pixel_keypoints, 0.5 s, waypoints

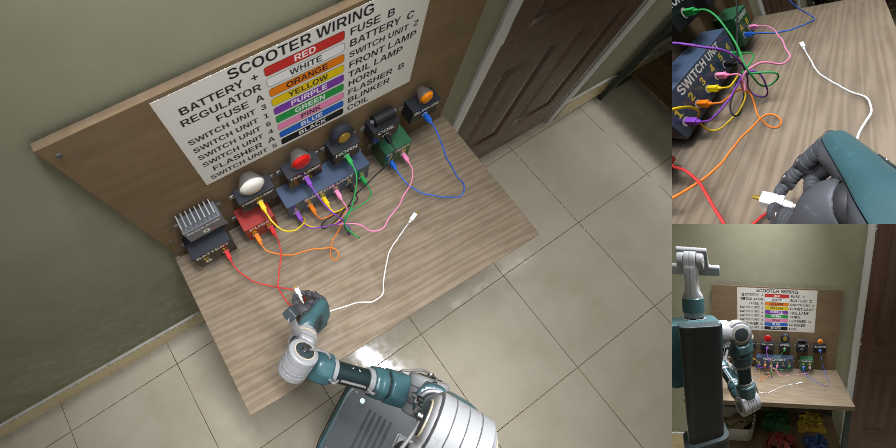R -93 188 1056, -50 -28 82, 85 -35 40, 0, tips 16 36 124, 16 57 125, 7 45 63, -10 43 56, -22 42 51. Base. Camera 1127, 0 -34 -94

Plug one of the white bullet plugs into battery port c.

R416647502398617502404612502t504524490i505475489m500500501r500500500l500500500 B500500500
